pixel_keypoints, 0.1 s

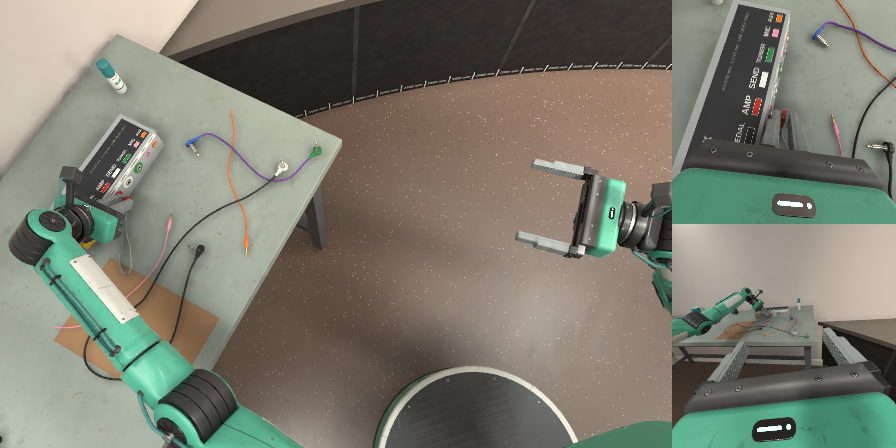R 301 -36 756, -95 -26 17, 29 -92 25, 110. L -426 -42 980, 22 -31 93, 91 42 -8, 12. Camera 959, -1 -31 -95

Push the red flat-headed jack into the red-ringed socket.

R775493500685523500702407500 L243495494293473495277463495
